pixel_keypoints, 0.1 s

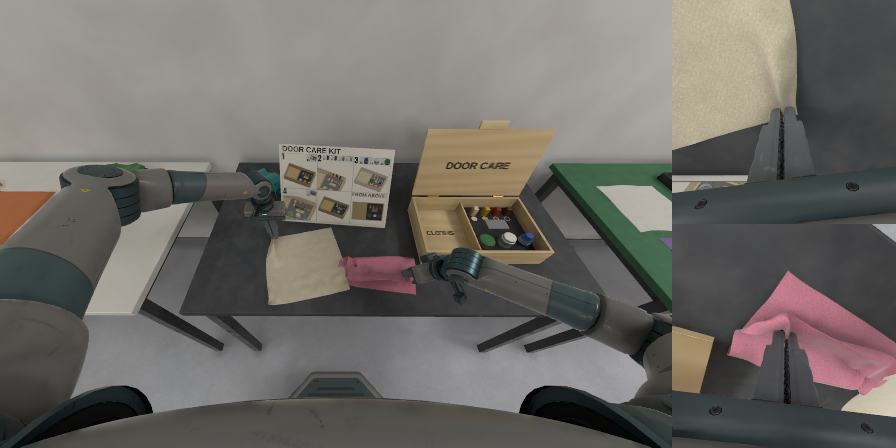R 238 166 810, -26 26 93, -93 20 -32, 2. L -236 43 917, 0 61 79, -100 4 -3, 3. Base. Head 0 52. Camera 772, 0 -61 -79

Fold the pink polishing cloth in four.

R582562500564570497561572502 L426486500429516500438515501 B500500500
